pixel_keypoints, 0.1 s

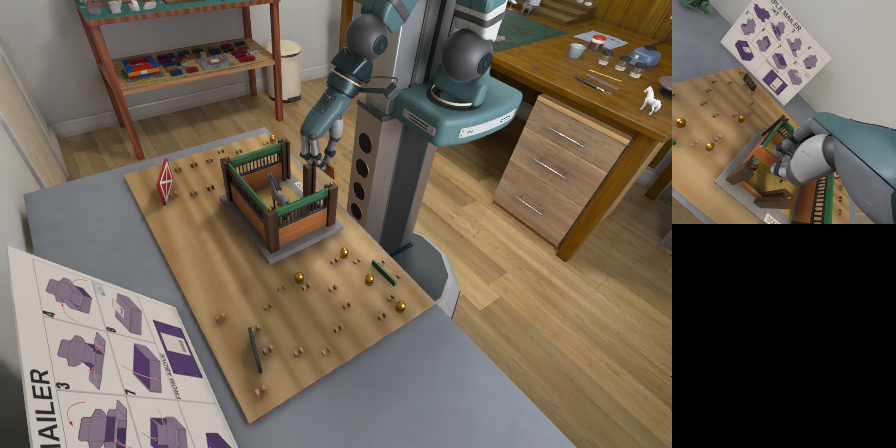R -25 -127 785, 1 68 73, -80 44 -41, 0, tips 15 40 124, 24 54 125, 7 55 125. Base. Camera 653, 6 -71 -70

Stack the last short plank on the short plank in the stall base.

R484312519487393513482395516t503520492i497489496m498490495 B500500500
